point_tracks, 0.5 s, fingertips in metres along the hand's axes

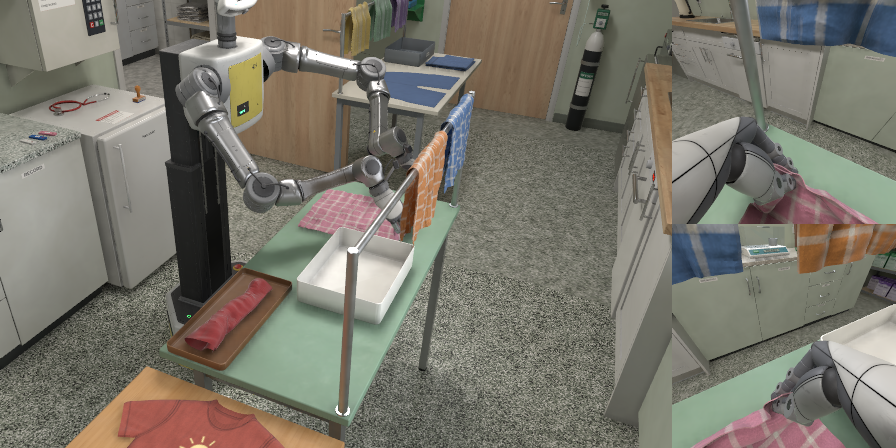R 227 4 1887, 38 56 74, 34 66 -67, 0, tips 18 46 134, 25 56 136, 5 49 134, -12 52 131. L 306 -89 2048, 0 100 -3, -89 -1 -45, 0, tips 18 -45 134, 26 -54 136, 7 -53 137, -12 -51 131. Base. Camera 1847, 4 -86 -51
0: (393.4, 202.6, 1.798)
1: (403.3, 222.1, 1.894)
2: (405.8, 226.2, 1.880)
3 thumb: (0.018, 0.046, 0.134)
4 index: (0.025, 0.056, 0.136)
5 middle: (0.005, 0.049, 0.134)
6 ring: (-0.012, 0.052, 0.131)
10: (421.1, 163.9, 2.051)
11: (419.0, 197.6, 2.043)
12: (423.7, 197.8, 2.052)
13 thumb: (0.018, -0.045, 0.134)
14 index: (0.026, -0.054, 0.136)
15 middle: (0.007, -0.053, 0.137)
16 ring: (-0.012, -0.051, 0.131)
base: (0.000, 0.000, 0.000)

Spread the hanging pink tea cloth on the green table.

0: (401.4, 210.5, 1.803)
1: (413.2, 230.5, 1.893)
2: (415.4, 234.6, 1.879)
3 thumb: (0.021, 0.073, 0.120)
4 index: (0.021, 0.036, 0.128)
5 middle: (0.005, 0.043, 0.130)
10: (427.9, 171.5, 2.051)
11: (428.5, 205.3, 2.043)
12: (432.8, 205.1, 2.053)
13 thumb: (0.021, -0.071, 0.121)
14 index: (0.020, -0.037, 0.128)
15 middle: (0.006, -0.042, 0.131)
16 ring: (-0.012, -0.052, 0.131)
